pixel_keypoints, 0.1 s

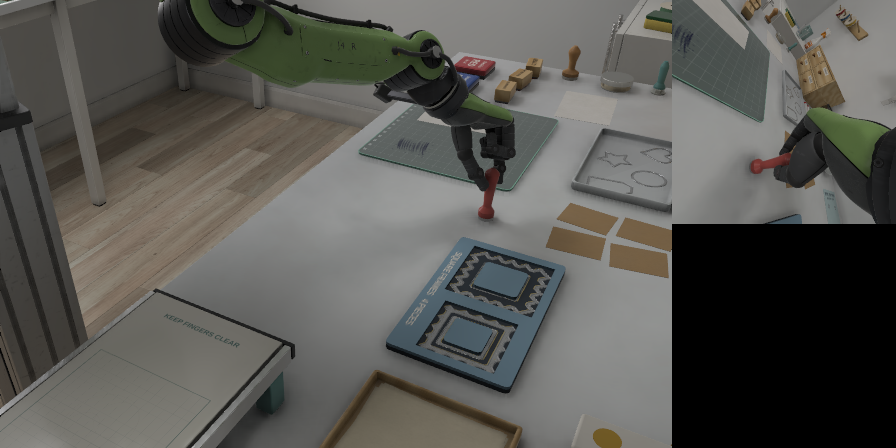R 226 -67 996, 26 93 25, 82 -35 46, 6, tips 14 32 124, 15 61 126, 6 45 62, -10 43 56. Camera 549, 0 -84 -54

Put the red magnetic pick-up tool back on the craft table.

R636313500645438499659428501t500497500i500502500m500500500r500500500
